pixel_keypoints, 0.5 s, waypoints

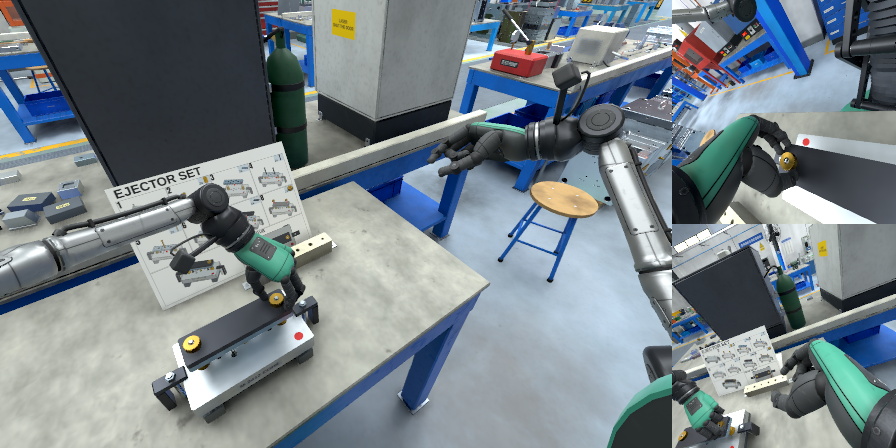R 186 -107 550, -83 51 23, -18 -64 75, 16, tips 15 25 124, 15 68 125, 6 44 74, -10 40 66, -22 39 60. L -114 142 591, 0 76 65, -97 -16 18, 33, tips 15 -21 124, 24 -72 126, 5 -67 124, -10 -42 58, -22 -41 52. Base. Head -15 39. Camera 638, 1 -76 -65

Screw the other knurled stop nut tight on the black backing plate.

R666350501605415505598403498t500500500i499500500m500500500r500500500l500500500 L431544502424618476454601525t500500501i500499500m501493501r500501506l501501506 B500500500 E500499
